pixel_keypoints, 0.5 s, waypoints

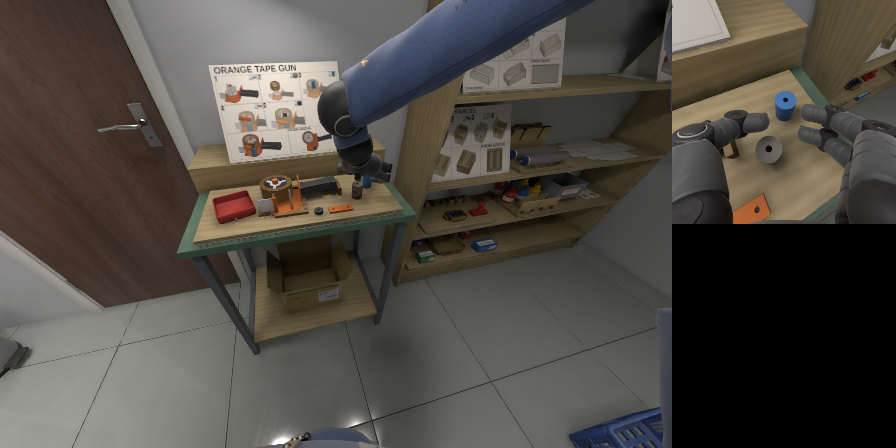R 97 -165 738, 22 1 98, 96 19 -21, 35, tips 0 -29 159, 15 28 161, -15 28 160. Base. Camera 451, 0 -75 -66

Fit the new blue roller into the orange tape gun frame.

R527418597522429583539433581t500497500i500503500m500503500 B500500500
